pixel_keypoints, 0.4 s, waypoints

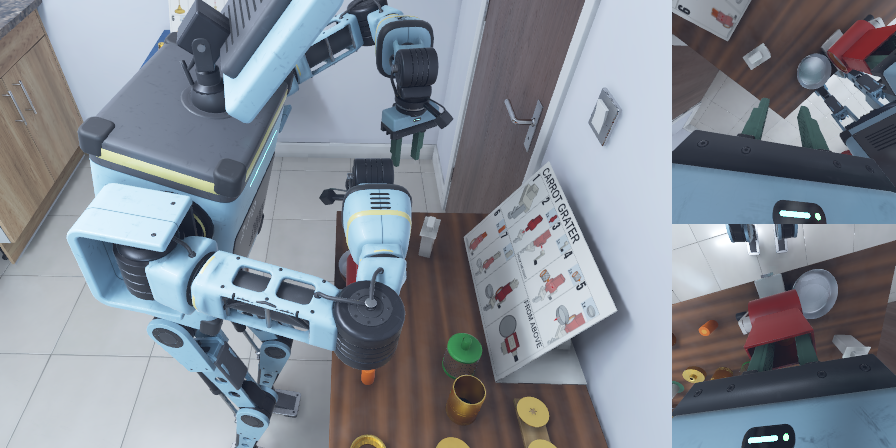R 63 50 1061, -2 65 76, 4 -76 65, 28. L 152 -147 1091, 0 72 69, -88 33 -34, 41. Base. Camera 1798, 0 -71 -70

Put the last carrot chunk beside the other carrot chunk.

R533454467529528469529501470 L573326500 B500500500
